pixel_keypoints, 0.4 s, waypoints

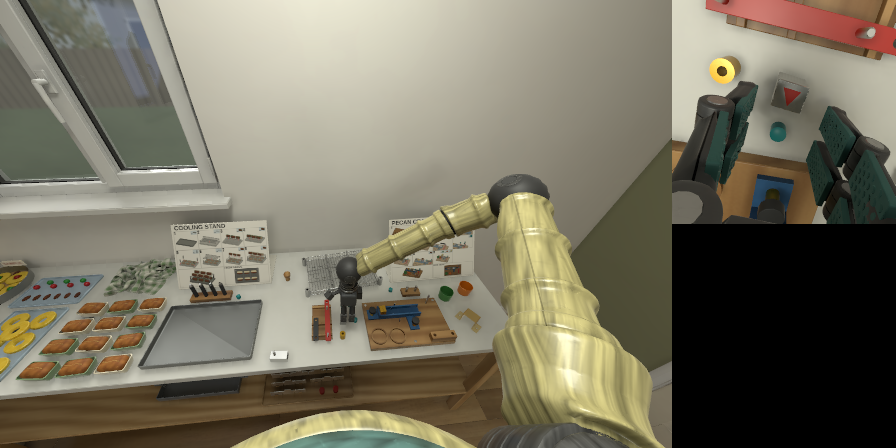R 44 335 866, 0 80 60, 0 -60 80, 52. Base. Camera 865, 0 -80 -60

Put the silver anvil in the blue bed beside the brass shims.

R511609533511646537510626524 B500500500
